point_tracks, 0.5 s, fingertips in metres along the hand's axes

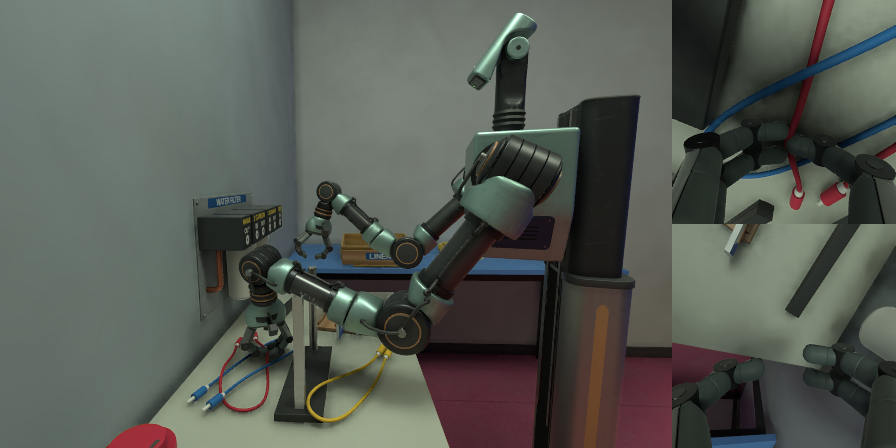R -89 116 1114, -28 95 15, -89 -20 -41, 31, tips 0 -25 129, 12 24 130, -12 24 130. L -158 307 777, 1 94 33, -93 13 -34, 0, tips 0 11 129, 12 -4 131, -12 -4 130. Base. Camera 408, -1 -99 -13
0: (318.7, 223.8, 1.096)
1: (315.9, 258.3, 1.125)
2: (302.0, 256.0, 1.104)
3 thumb: (0.000, -0.025, 0.129)
4 index: (0.012, 0.024, 0.130)
5 middle: (-0.012, 0.024, 0.130)
10: (264.3, 309.2, 0.737)
11: (264.0, 353.6, 0.774)
12: (272.4, 351.4, 0.780)
13 thumb: (0.000, 0.011, 0.129)
14 index: (0.012, -0.004, 0.131)
15 middle: (-0.012, -0.004, 0.130)
base: (0.000, 0.000, 0.000)

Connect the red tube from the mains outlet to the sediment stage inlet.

0: (318.7, 223.8, 1.096)
1: (315.8, 258.3, 1.125)
2: (302.0, 256.0, 1.104)
3 thumb: (0.000, -0.024, 0.129)
10: (263.7, 308.5, 0.735)
11: (264.8, 351.8, 0.775)
12: (273.3, 350.4, 0.779)
13 thumb: (0.000, -0.002, 0.121)
14 index: (0.012, 0.006, 0.124)
15 middle: (-0.012, 0.006, 0.124)
